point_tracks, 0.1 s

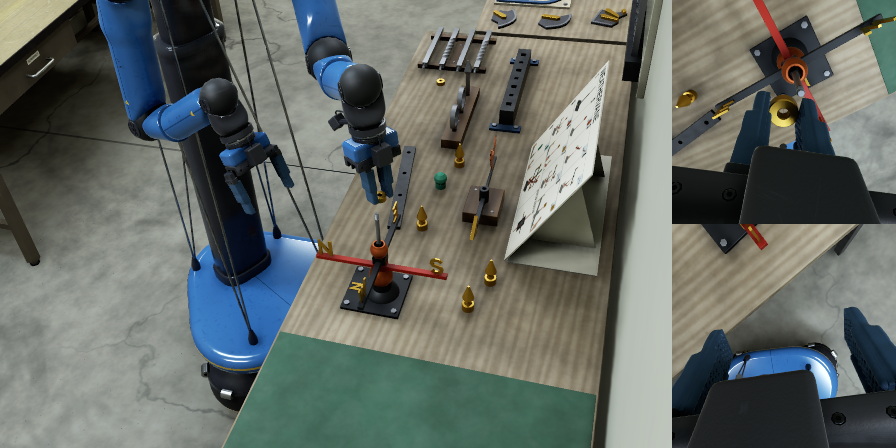R -139 -60 1613, 40 84 37, -72 54 -43, 94. L 83 -59 1493, 18 82 54, -84 41 -34, 24. Base. Camera 1214, -9 -74 -66
0: (241.2, 142.7, 1.568)
1: (288.0, 179.4, 1.637)
2: (245.8, 208.4, 1.588)
10: (368.5, 136.4, 1.428)
11: (368.9, 196.5, 1.486)
12: (387.8, 187.4, 1.501)
base: (0.000, 0.000, 0.000)

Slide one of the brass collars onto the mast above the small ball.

0: (241.2, 142.6, 1.568)
1: (288.1, 179.3, 1.638)
2: (245.9, 208.3, 1.589)
10: (363.9, 140.3, 1.420)
11: (369.7, 198.5, 1.480)
12: (378.5, 194.4, 1.487)
